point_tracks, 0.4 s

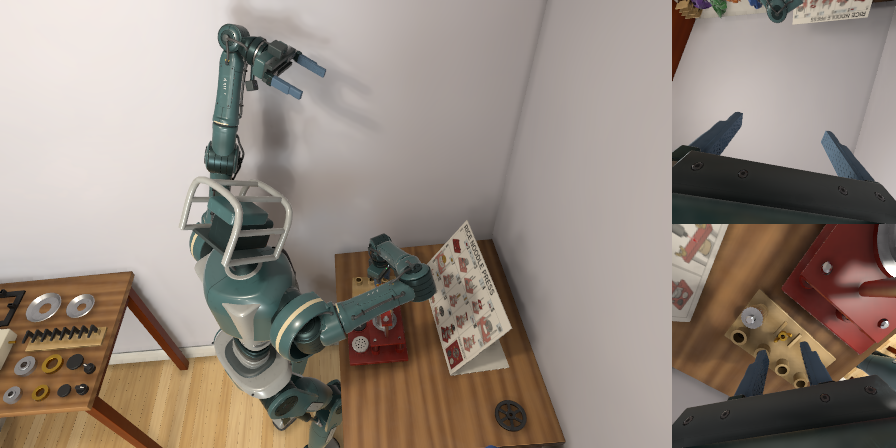R 168 207 1618, 11 67 73, -59 64 -49, 44. L -63 -332 1052, 86 51 -6, 42 -63 65, 110. Base. Camera 2212, -10 -67 -73
0: (380.5, 260.1, 1.530)
1: (386.4, 274.3, 1.634)
2: (376.7, 286.7, 1.603)
10: (264.8, 55.8, 1.059)
11: (320.6, 69.7, 1.094)
12: (294.8, 93.2, 1.010)
base: (0.000, 0.000, 0.000)

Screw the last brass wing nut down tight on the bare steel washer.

0: (380.6, 261.4, 1.536)
1: (386.5, 275.4, 1.640)
2: (376.8, 287.8, 1.608)
10: (264.8, 55.8, 1.059)
11: (320.6, 69.7, 1.094)
12: (294.8, 93.2, 1.009)
